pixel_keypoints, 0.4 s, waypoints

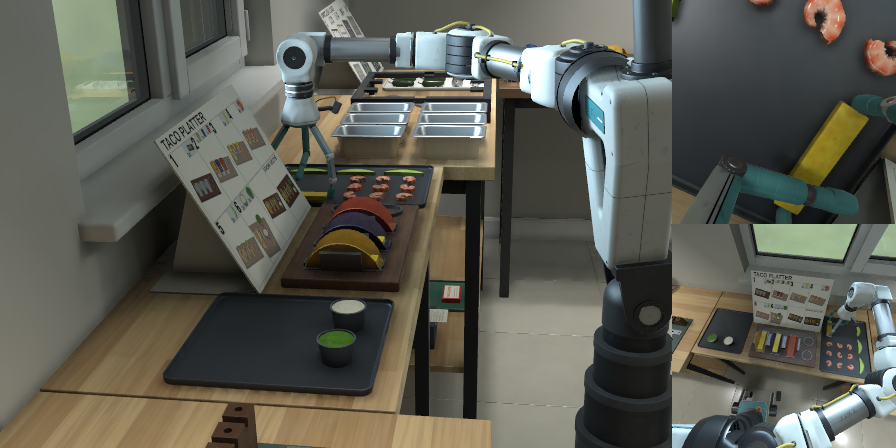R -68 -80 1878, 4 93 36, -19 36 -91, 120, tips 0 53 154, 63 37 200, -63 36 200. Camera 614, -4 -93 -36

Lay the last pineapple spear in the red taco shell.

R466350495476416494462445497t500500500i497500500m503500500
